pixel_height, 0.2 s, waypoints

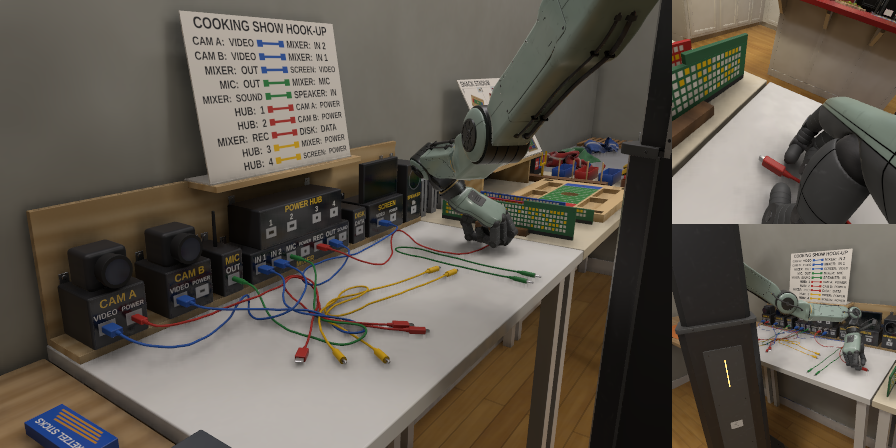R 375 421 1296, 20 94 27, 82 -1 -57, 15, tips 22 33 128, 23 80 131, 8 52 89, -14 48 79. Base. Camera 426, 0 27 96, 100 1 0

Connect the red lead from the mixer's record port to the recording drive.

R488244004500500500499t500500501i500500500m500500499r500500500 B500500500
